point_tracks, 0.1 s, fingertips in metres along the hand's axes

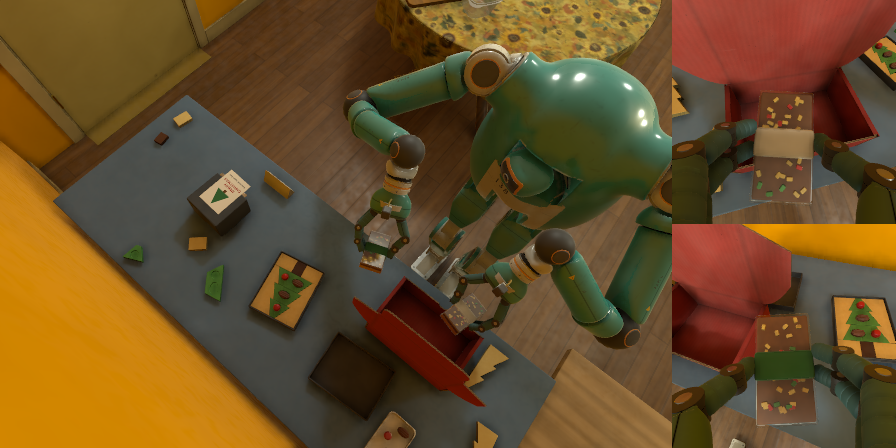R 95 55 986, -24 88 40, -95 -30 11, 50, tips 0 -33 145, 12 33 147, -12 33 147. L 292 195 949, -59 64 49, -57 -76 31, 50, tips 0 34 145, 12 -33 147, -12 -33 146. Base. Camera 1093, 3 -39 -92
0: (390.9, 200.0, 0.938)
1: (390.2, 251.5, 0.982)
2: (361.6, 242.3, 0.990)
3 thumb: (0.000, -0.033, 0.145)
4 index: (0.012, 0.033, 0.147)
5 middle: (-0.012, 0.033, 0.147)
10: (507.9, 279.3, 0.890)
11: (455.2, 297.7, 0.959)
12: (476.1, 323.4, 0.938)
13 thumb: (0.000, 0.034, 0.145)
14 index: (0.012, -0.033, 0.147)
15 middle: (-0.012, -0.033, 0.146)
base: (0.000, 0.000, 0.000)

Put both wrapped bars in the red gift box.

0: (390.7, 199.7, 0.938)
1: (387.1, 250.2, 0.983)
2: (364.5, 242.9, 0.989)
3 thumb: (0.000, -0.025, 0.144)
4 index: (0.012, 0.026, 0.146)
5 middle: (-0.012, 0.026, 0.145)
10: (507.8, 278.9, 0.890)
11: (457.3, 300.1, 0.957)
12: (473.8, 320.3, 0.940)
13 thumb: (0.000, 0.026, 0.144)
14 index: (0.012, -0.026, 0.146)
15 middle: (-0.012, -0.027, 0.145)
base: (-0.002, 0.013, 0.012)
